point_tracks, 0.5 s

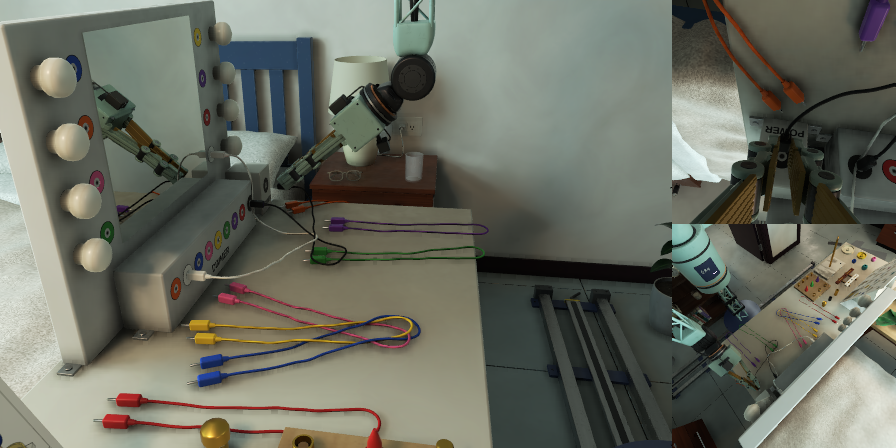R -99 -102 1211, -74 55 40, -18 40 -90, 12. Camera 479, -2 -91 -41
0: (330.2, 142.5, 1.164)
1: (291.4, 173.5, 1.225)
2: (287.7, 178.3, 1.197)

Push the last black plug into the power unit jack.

0: (326.2, 141.9, 1.164)
1: (287.0, 173.8, 1.221)
2: (284.6, 176.8, 1.202)
